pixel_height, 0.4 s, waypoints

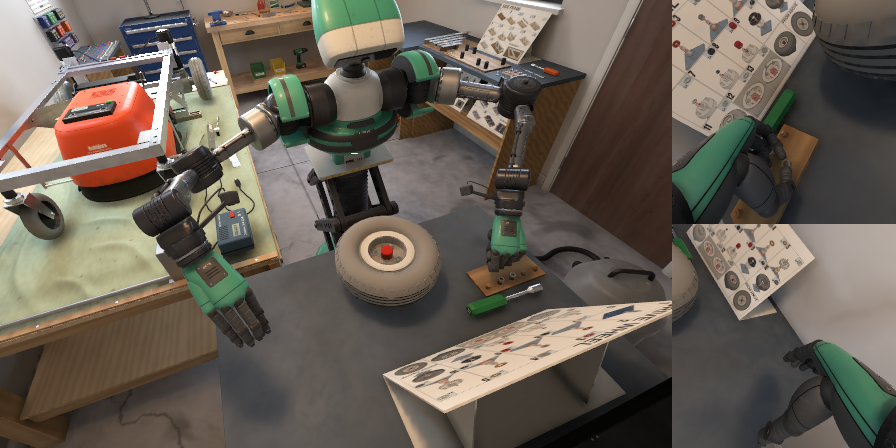R -202 496 305, 0 100 0, 74 0 -68, 95, tips 15 -8 124, 21 102 126, 4 102 125, -12 103 122, -27 100 104. L 352 661 515, 0 100 -1, 21 1 98, 2, tips 18 -33 107, 19 -57 108, 6 -44 65, -10 -41 58, -21 -41 52. Base. Camera 690, -5 69 73, 100 7 0

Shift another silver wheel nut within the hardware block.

R244311194500500500501t500499500i500501499m500500500l500501499 L491274040500500500498t500496498i501504498m500500500r500500500l501500500 B500500500
